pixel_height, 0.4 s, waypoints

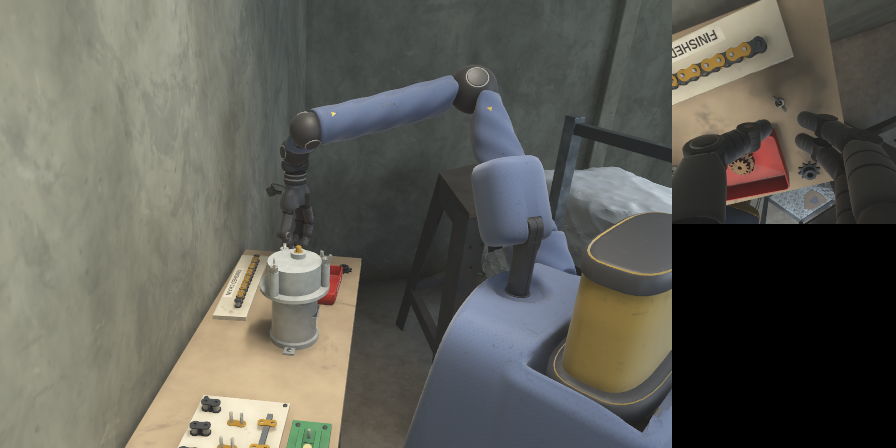R -93 615 1354, 0 100 0, 44 0 90, 29, tips 0 -27 177, 15 25 178, -15 25 178. Base. Camera 695, 1 38 93, 100 -4 0

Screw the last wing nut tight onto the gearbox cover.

R293259028501496500501t500500500i500500500m500500499
